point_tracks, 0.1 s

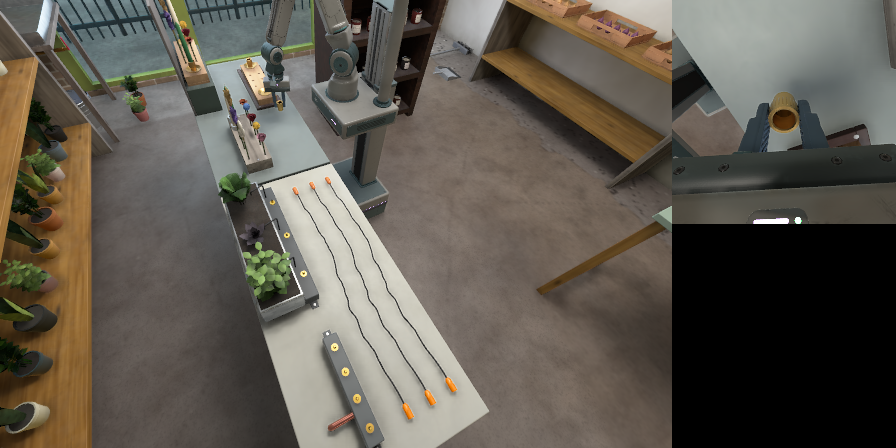R -263 -562 1312, -3 55 83, -99 7 -8, 28. Base. Camera 873, 4 -55 -83
0: (275.1, 77.8, 1.212)
1: (284.0, 102.8, 1.314)
2: (273.8, 103.2, 1.310)
base: (0.000, 0.000, 0.000)

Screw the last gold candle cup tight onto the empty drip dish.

0: (269.1, 69.5, 1.230)
1: (277.5, 93.8, 1.337)
2: (268.9, 96.1, 1.325)
